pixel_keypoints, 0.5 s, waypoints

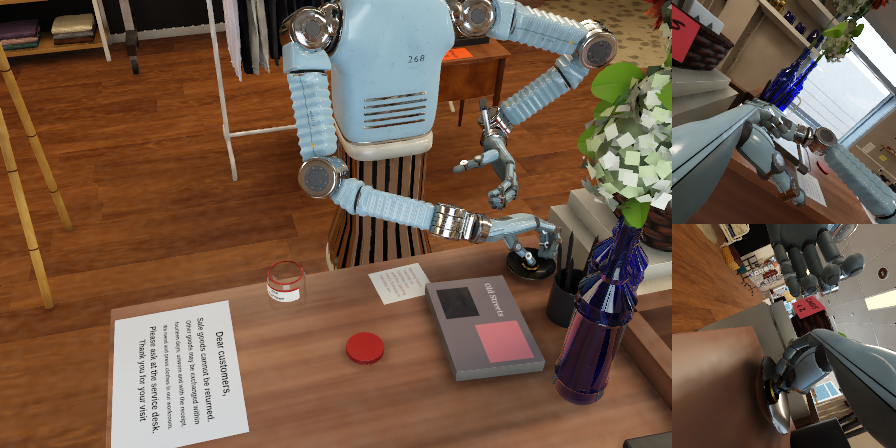R 446 70 1452, 45 86 25, 84 -50 20, 16, tips 16 73 127, 25 105 128, 6 105 127, -12 106 122, -28 109 106. L 323 -97 1505, -86 45 -24, -48 -54 69, 108, tips 17 -26 127, 25 -152 127, 7 -153 127, -11 -153 122, -27 -154 104. Camera 988, -2 -79 -62

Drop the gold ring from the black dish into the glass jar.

R677482504693556505701546503t500506500i500495499m500495500r500495500l500495500 L679402500t500501500i500500500m500500500r500500500l500500500
